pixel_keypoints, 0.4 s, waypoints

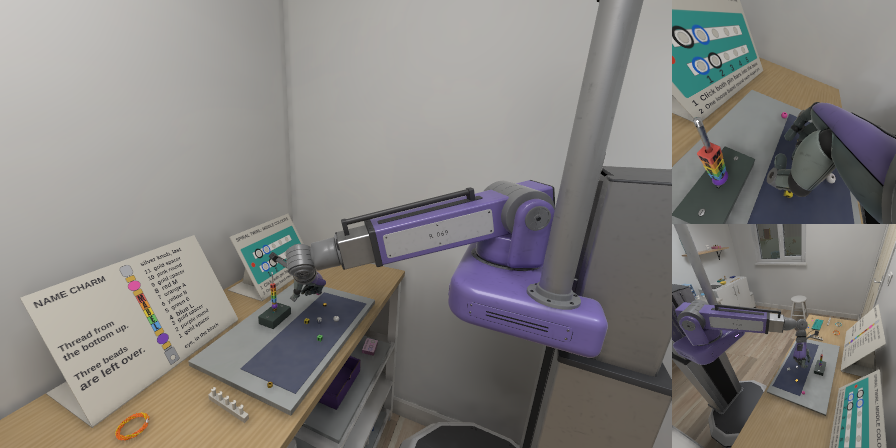R -109 222 983, -31 84 45, 49 -26 83, 9, tips 18 28 104, 18 68 105, 7 36 86, -9 31 78, -18 32 70. Camera 1398, 0 -95 -30

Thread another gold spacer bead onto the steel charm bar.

R488561574485612560489608551t500502500i500498499m499500498r500499498l501500500
